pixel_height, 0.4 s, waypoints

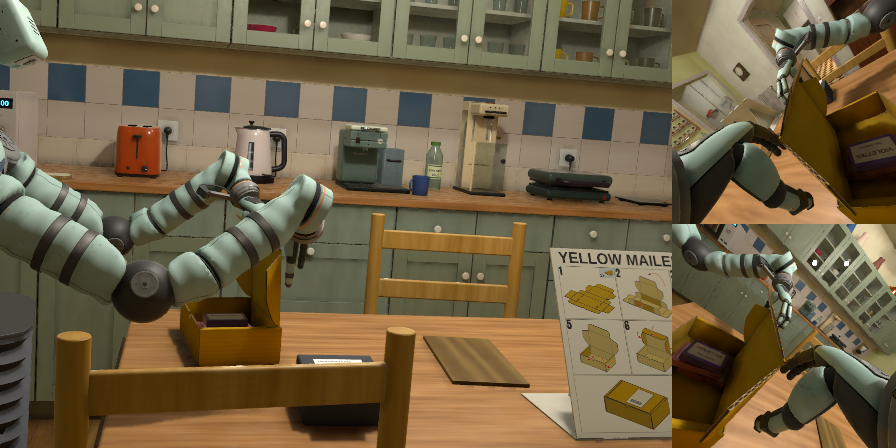R -56 290 1410, -9 96 28, 9 -27 96, 60, tips 13 3 105, 18 75 105, 3 76 105. L -134 289 1611, 12 96 -26, -72 26 64, 60, tips 13 -3 104, 18 -75 105, 3 -76 105. Base. Camera 460, 1 14 99, 100 -8 0

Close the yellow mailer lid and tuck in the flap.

R285269168501526506501t500500500i500500500 L256249169495474503501t501499500i500500500m500500500 B500500500
